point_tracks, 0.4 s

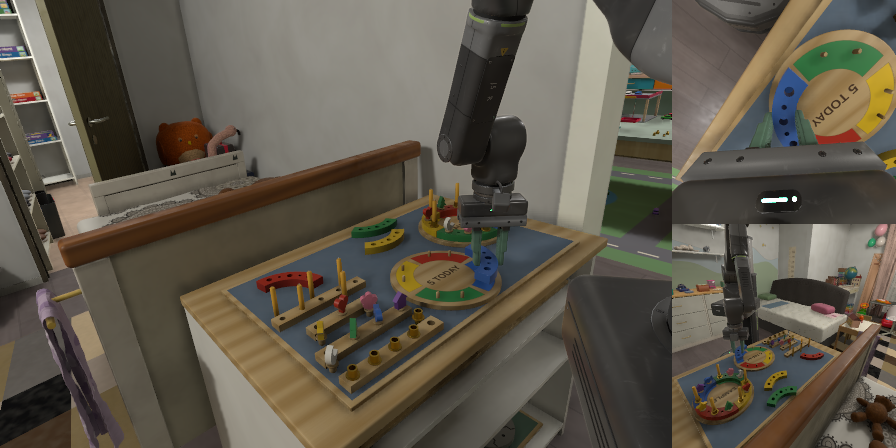R 287 64 772, 8 92 39, -99 3 13, 31. Base. Camera 439, -9 -92 -39
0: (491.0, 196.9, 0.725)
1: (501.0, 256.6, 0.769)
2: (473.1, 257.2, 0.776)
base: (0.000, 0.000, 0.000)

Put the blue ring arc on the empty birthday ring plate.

0: (491.4, 197.5, 0.727)
1: (498.6, 257.1, 0.770)
2: (476.2, 257.6, 0.776)
